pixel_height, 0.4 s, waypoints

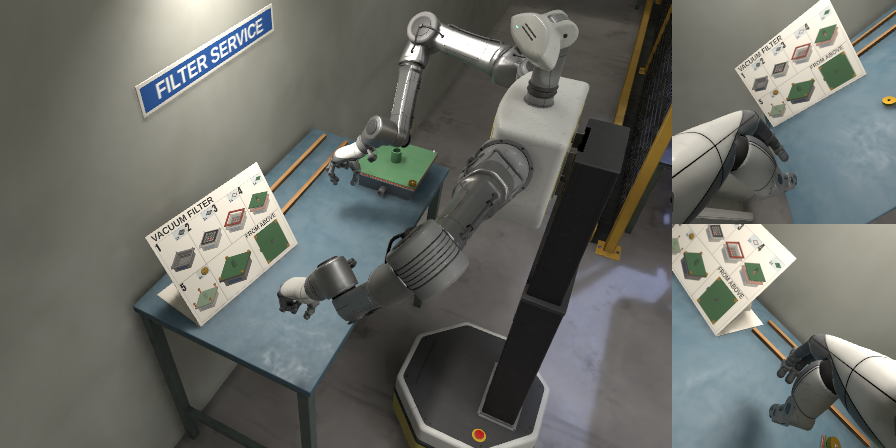R 30 1102 1405, 1 100 1, -96 0 26, 39, tips 14 23 134, 25 78 135, 7 78 136, -11 43 71. L -87 1077 846, 1 100 0, 88 0 -47, 9, tips 16 -33 134, 16 -69 135, 7 -47 80, -11 -44 71. Base. Camera 1250, 0 68 74, 100 0 0

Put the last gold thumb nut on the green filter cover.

R333205133498416500501t500500500m500500500r500500499 L299310173500500500499t500500500i500499500m500500500r500499500 B500500500
